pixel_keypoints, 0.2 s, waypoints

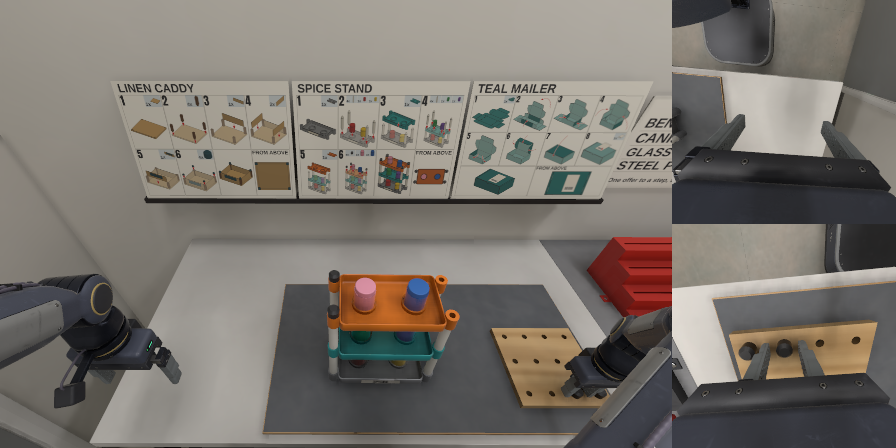R 546 376 704, 0 75 66, -100 0 0, 40. L -347 270 557, 0 75 66, -100 0 0, 110. Base. Head 0 41. Camera 788, 0 -75 -66

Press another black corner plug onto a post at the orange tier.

R769710501743747500734747500 L274673501270724501342724501 E499500
